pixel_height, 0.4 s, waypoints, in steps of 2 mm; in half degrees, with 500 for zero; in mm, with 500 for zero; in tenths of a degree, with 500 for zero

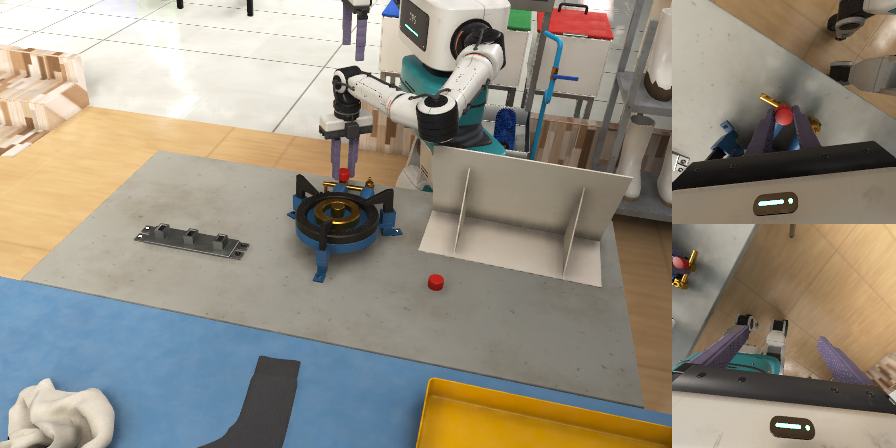R 69 631 1874, 0 100 0, -25 0 97, 128. L 46 848 1519, -1 100 0, 92 1 40, 33. Base. Camera 1722, 2 55 83, 100 -3 0

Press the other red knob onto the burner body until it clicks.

L343169442500499500515 B500500500
